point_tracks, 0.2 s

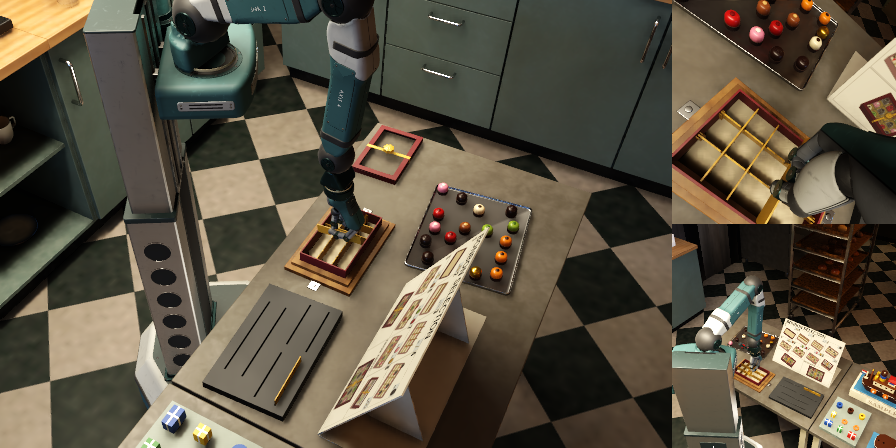R -6 9 1611, -46 38 80, 71 70 7, 0, tips 17 50 121, 20 39 69, 5 49 120. Base. Camera 1231, 2 -70 -71
0: (357.8, 205.8, 1.515)
1: (329.4, 223.8, 1.610)
2: (335.5, 229.8, 1.612)
3: (0.017, 0.050, 0.121)
4: (0.020, 0.039, 0.069)
5: (0.005, 0.049, 0.120)
base: (0.000, 0.000, 0.000)

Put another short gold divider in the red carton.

0: (357.3, 207.8, 1.519)
1: (329.6, 224.9, 1.616)
2: (335.7, 231.1, 1.617)
3: (0.010, 0.058, 0.117)
4: (0.020, 0.037, 0.069)
5: (0.005, 0.048, 0.120)
